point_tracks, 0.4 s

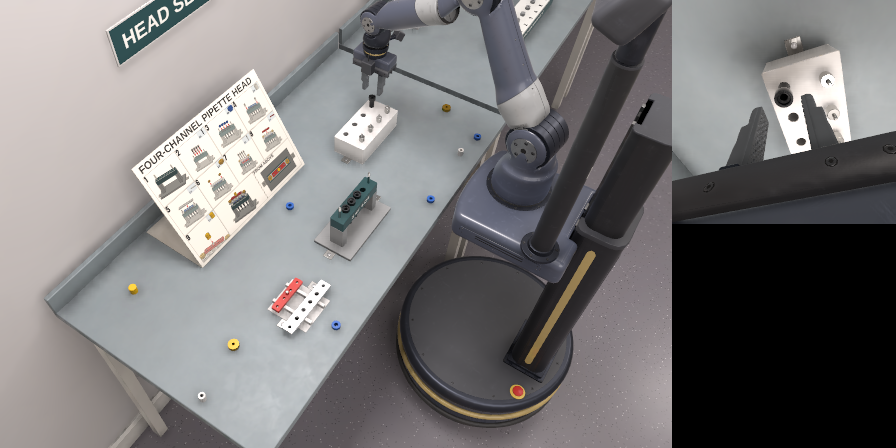R 103 -383 1721, -1 60 80, 84 44 -32, 36. Base. Camera 1262, 1 -61 -79
0: (374.3, 51.3, 1.625)
1: (363.2, 82.8, 1.730)
2: (380.4, 90.2, 1.712)
base: (0.000, 0.000, 0.000)

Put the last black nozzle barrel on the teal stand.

0: (373.7, 59.6, 1.648)
1: (362.8, 90.3, 1.753)
2: (379.7, 97.7, 1.735)
